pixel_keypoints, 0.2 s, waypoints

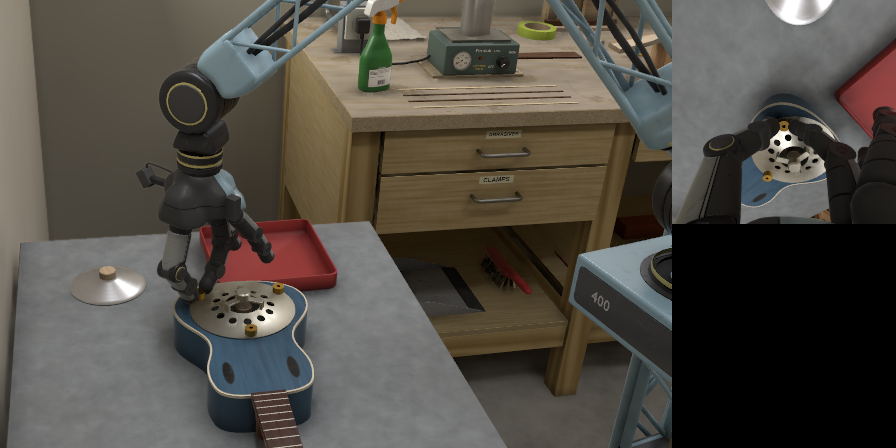R -191 82 1317, -7 89 45, 54 -34 76, 11, tips 0 -18 176, 30 117 163, 0 16 178, -30 117 163. Camera 780, 7 -88 -46

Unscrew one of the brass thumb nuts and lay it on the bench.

R363473500359592503366582498t500505498i500492506m500494498r500492506
